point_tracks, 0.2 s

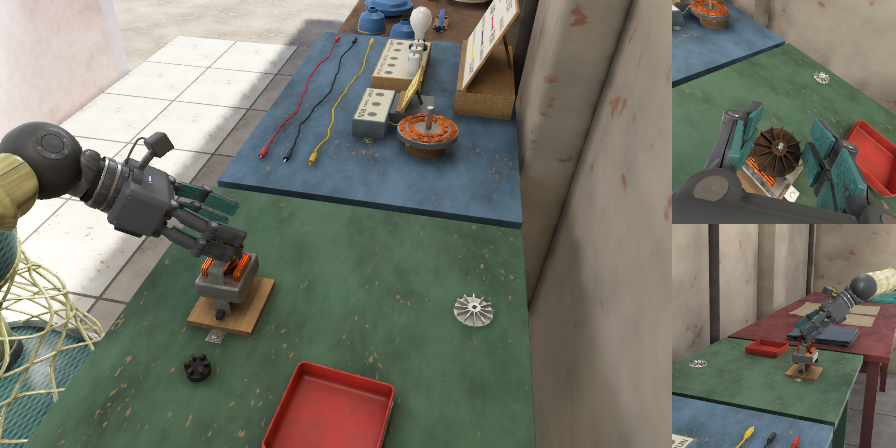R -153 5 726, 77 33 55, 28 60 -75, 57. Camera 1389, 0 -78 -63
0: (136.7, 195.3, 0.660)
1: (218.9, 210.4, 0.755)
2: (226.0, 244.8, 0.697)

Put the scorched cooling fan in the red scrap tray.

0: (135.5, 190.1, 0.656)
1: (218.3, 206.5, 0.750)
2: (225.3, 239.5, 0.694)
